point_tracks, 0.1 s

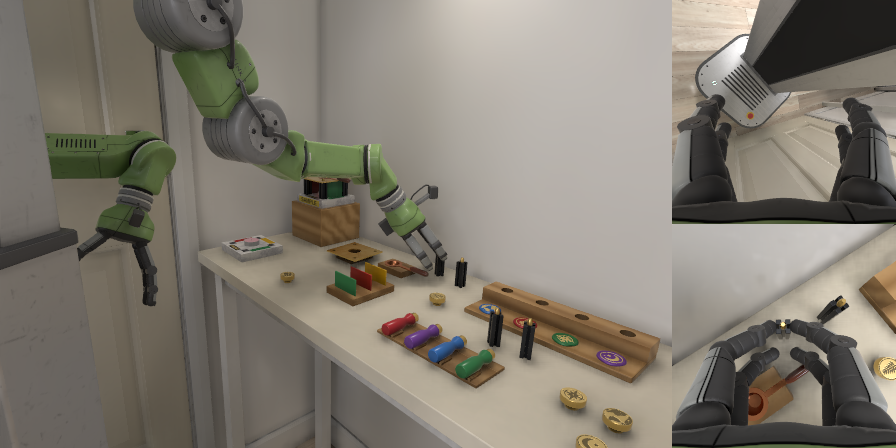R 209 72 958, 58 76 28, 11 27 -96, 14, tips 18 -15 147, 18 15 147, -18 15 147, -18 -14 147. L -398 113 765, -19 95 -24, -81 -30 -51, 126, tips 18 74 147, 18 -74 147, -18 -74 147, -18 74 147. Base. Camera 370, 1 -96 -27
0: (401.6, 213.8, 0.924)
1: (429.0, 253.7, 0.975)
2: (434.0, 259.0, 0.942)
3: (0.018, -0.015, 0.147)
4: (0.018, 0.015, 0.147)
5: (-0.018, 0.015, 0.147)
6: (-0.018, -0.014, 0.147)
10: (126.5, 222.6, 0.794)
11: (57.4, 278.7, 0.728)
12: (148.3, 297.4, 0.802)
13: (0.018, 0.074, 0.147)
14: (0.018, -0.074, 0.147)
15: (-0.018, -0.074, 0.147)
16: (-0.018, 0.074, 0.147)
base: (0.000, 0.000, 0.000)

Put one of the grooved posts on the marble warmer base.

0: (401.5, 214.0, 0.925)
1: (429.9, 255.0, 0.968)
2: (432.8, 258.2, 0.949)
3: (0.018, -0.008, 0.144)
4: (0.018, 0.005, 0.143)
5: (-0.018, 0.007, 0.144)
6: (-0.018, -0.005, 0.143)
10: (126.6, 222.6, 0.794)
11: (57.5, 278.7, 0.728)
12: (148.3, 297.4, 0.802)
